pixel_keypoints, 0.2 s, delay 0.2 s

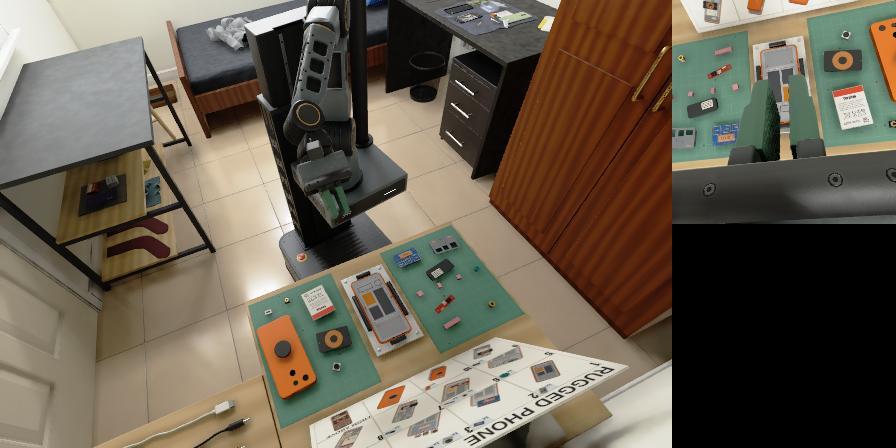R 5 -28 675, 37 92 -12, -92 35 -17, 11. Base. Camera 749, -8 -63 -77

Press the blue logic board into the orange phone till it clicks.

R511421564545492585517507582 B500500500
